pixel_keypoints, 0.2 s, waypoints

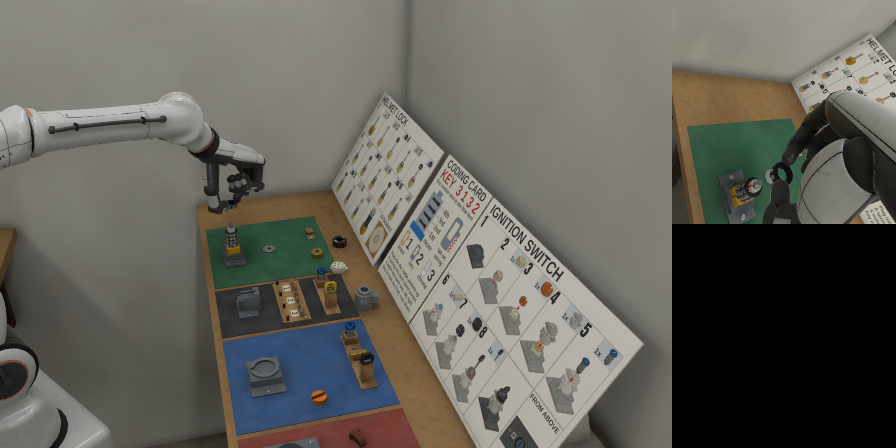R -226 -39 1437, 4 86 51, 53 -45 72, 11, tips 24 42 154, 25 87 157, 9 62 97, -14 58 86, -30 57 78. Base. Camera 800, -1 -87 -49

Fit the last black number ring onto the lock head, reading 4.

R391404503395481505401474502t501502499i500497499m500500500r500500500l501500500 B500500500
